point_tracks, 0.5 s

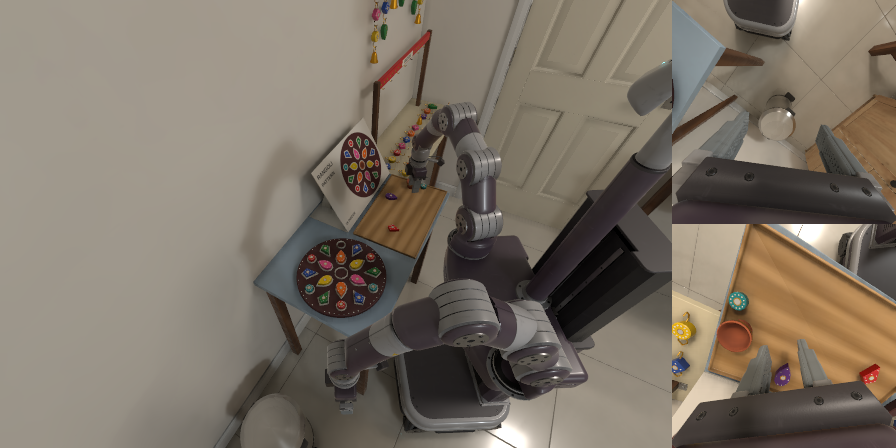R 335 -163 1369, 4 65 76, 12 75 -65, 38. L 26 421 818, 5 65 76, 2 76 -65, 94. Base. Camera 1030, -5 -65 -76
0: (417.2, 163.0, 1.278)
1: (410.9, 180.8, 1.388)
2: (414.7, 189.8, 1.350)
10: (343.6, 373.2, 0.727)
11: (346.0, 412.1, 0.781)
12: (344.0, 363.5, 0.855)
base: (0.000, 0.000, 0.000)

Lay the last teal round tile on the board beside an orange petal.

0: (429.2, 156.4, 1.333)
1: (422.5, 173.6, 1.444)
2: (426.1, 182.3, 1.406)
10: (343.8, 373.1, 0.727)
11: (346.1, 412.0, 0.781)
12: (344.1, 363.4, 0.855)
